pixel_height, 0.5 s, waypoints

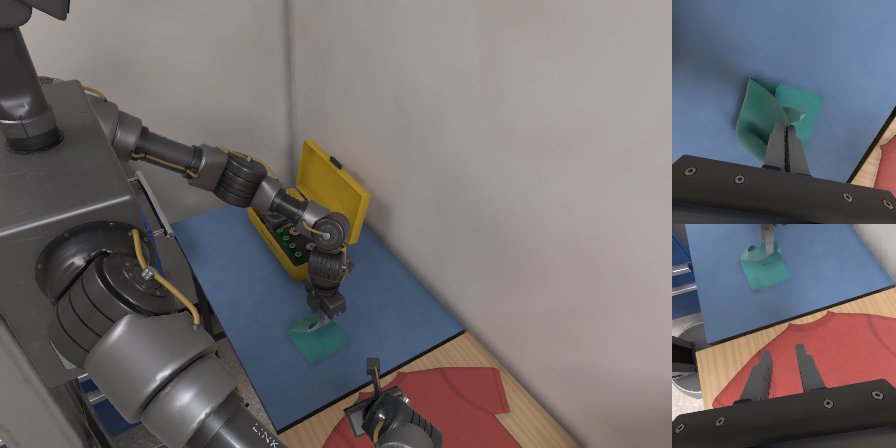R 91 917 518, -9 79 61, 92 -17 36, 30. L -1 998 795, -1 100 3, 57 3 -82, 2. Base. Camera 1072, 2 65 76, 100 -3 0

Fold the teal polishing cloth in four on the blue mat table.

R366402156 L317294123486494490498 B500500500
